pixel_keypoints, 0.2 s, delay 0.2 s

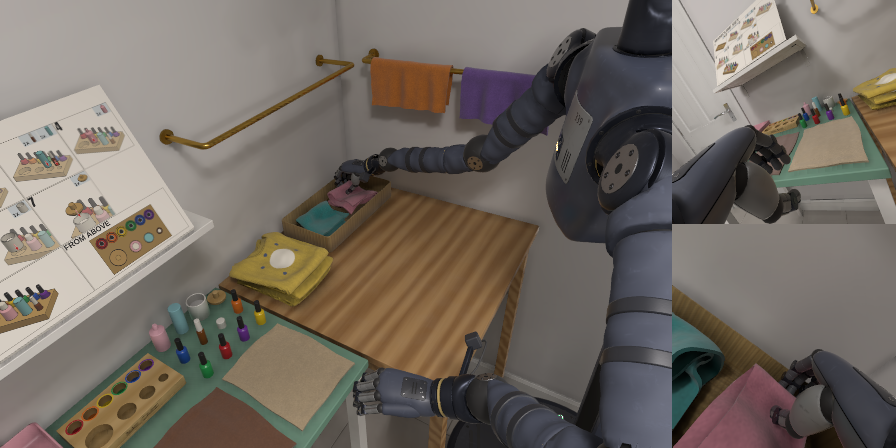R 29 -120 1576, -23 65 73, -78 -57 26, 19, tips 15 32 124, 21 67 125, 4 65 125, -12 60 121, -28 63 109. L 74 314 859, -37 52 77, 90 42 15, 34, tips 15 -22 124, 21 -71 125, 4 -71 125, -12 -72 122, -28 -74 109. Base. Camera 858, -8 -81 -58

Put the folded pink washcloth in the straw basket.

R517398490509440493503432491t500500500i500499500m500500500r500501500l500500500 L571727500553763500525745499t500500500i500500500m500500500r500500500l500500500 B500500500
